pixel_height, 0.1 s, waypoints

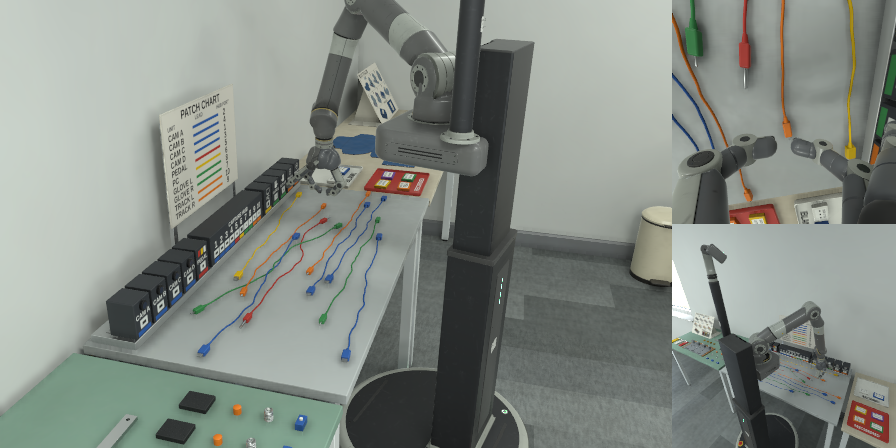R -33 757 2020, 0 99 12, -88 -6 48, 16, tips 0 -21 158, 30 125 157, 0 19 160, -30 125 157. Base. Camera 820, 0 40 92, 100 -1 0

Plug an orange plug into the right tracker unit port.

R321200036500482500501t500500501i500500500m500500500r500499500 B501500500
